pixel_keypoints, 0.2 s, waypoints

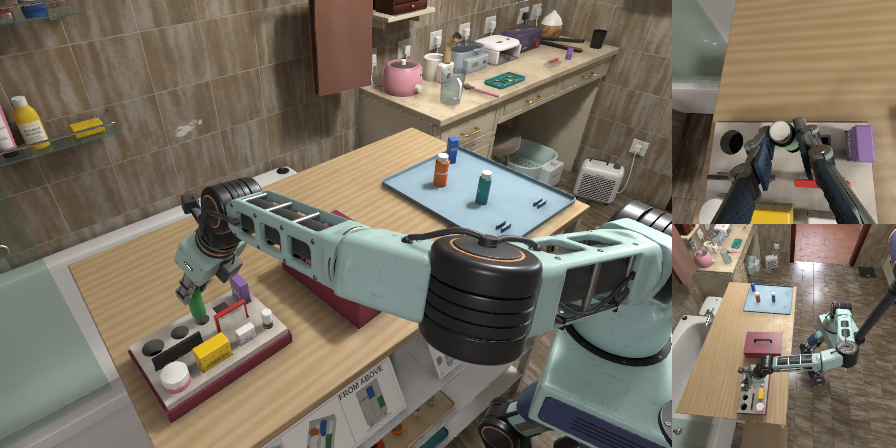R -258 116 825, -43 51 75, 56 -50 66, 25. Base. Camera 706, -3 -80 -60

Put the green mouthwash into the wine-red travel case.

R374554505352606508366589500
